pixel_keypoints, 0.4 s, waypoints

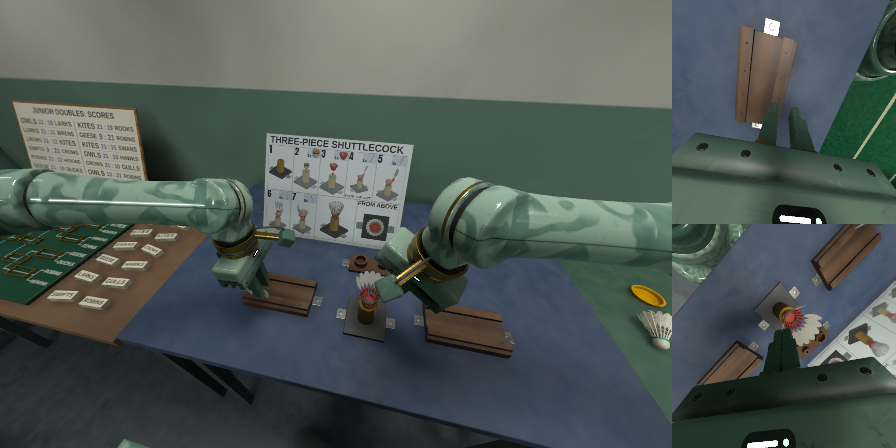R 93 117 388, -24 57 78, -72 -65 26, 0. L -156 130 468, 8 76 64, -20 65 -74, 16. Base. Camera 1352, 0 -75 -66

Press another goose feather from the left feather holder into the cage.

R590554506557605505548593505 L405532503421603502429581502 B500500500
